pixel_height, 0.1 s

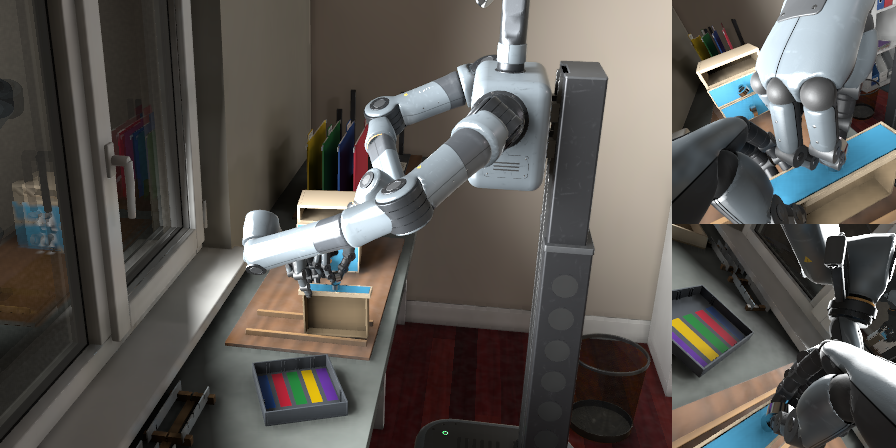R 4 802 1685, -1 100 -1, -94 -1 -34, 3, tips 16 38 122, 24 57 124, 6 60 124, -14 43 56. L -55 837 1698, 34 94 -6, -20 1 -98, 35, tips 17 -21 123, 26 -73 124, 6 -72 124, -14 -43 57. Base. Camera 967, 0 37 93, 100 -1 0

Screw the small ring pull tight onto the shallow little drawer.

R336273166500507500497t507528487i499483492m500487494r500500500 L309286129500500500485t503464487i498519495m500519493r500500500 B500500500
